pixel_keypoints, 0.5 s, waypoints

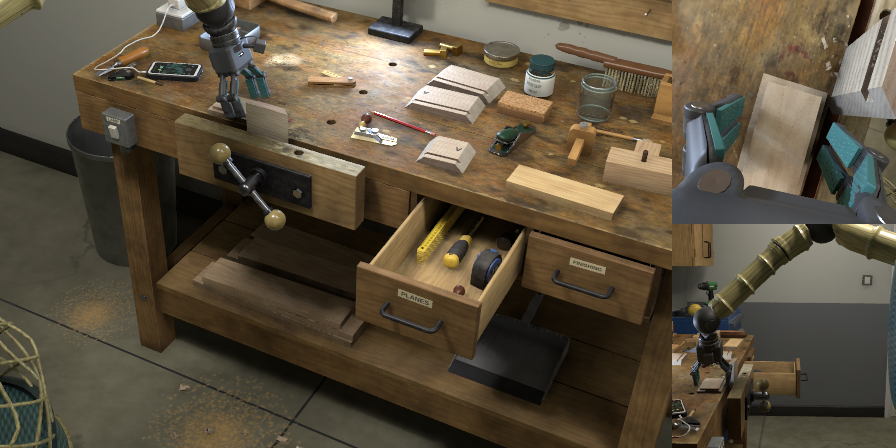R -198 -269 2219, 27 85 44, -45 52 -73, 96. Camera 2025, 1 -80 -59

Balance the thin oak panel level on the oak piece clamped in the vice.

R394246500421307496401333504
